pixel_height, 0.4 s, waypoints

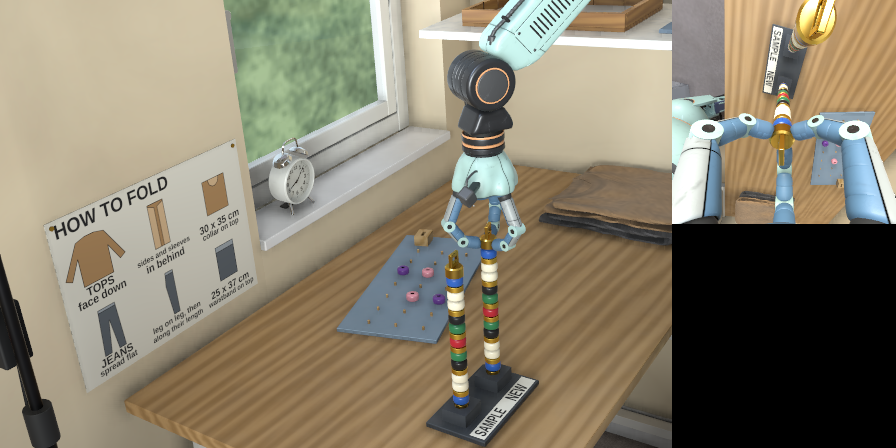R 167 568 1171, 0 100 0, -59 0 81, 20, tips 0 -21 132, 14 8 133, -15 9 132. Base. Camera 817, -4 40 92, 99 10 0

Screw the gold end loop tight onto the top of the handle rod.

R488244250500600500485t500504498i493496496m506496496 B500500500
